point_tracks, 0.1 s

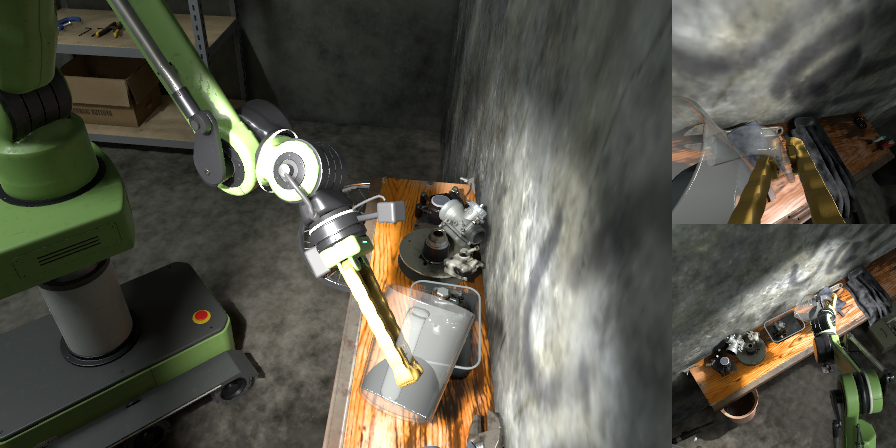R 78 162 581, 44 88 -18, -35 -1 -93, 5. Camera 691, 0 -77 -63
0: (356.9, 271.1, 0.603)
1: (407.2, 364.3, 0.593)
2: (402.1, 369.9, 0.569)

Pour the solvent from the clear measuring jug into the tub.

0: (359.1, 268.7, 0.603)
1: (408.2, 363.3, 0.588)
2: (404.1, 367.0, 0.569)
